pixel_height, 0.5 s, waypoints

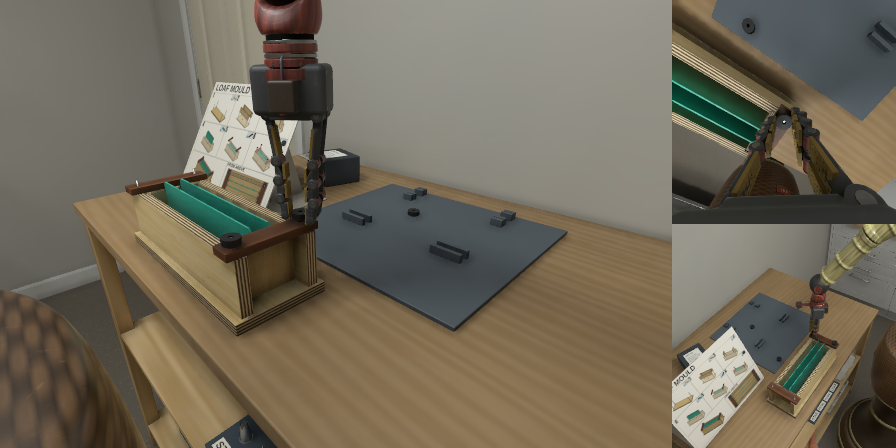R -52 185 490, 0 100 0, 98 0 -20, 25. Base. Camera 325, -1 40 92, 100 1 0

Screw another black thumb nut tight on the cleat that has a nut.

R299205138501496500509
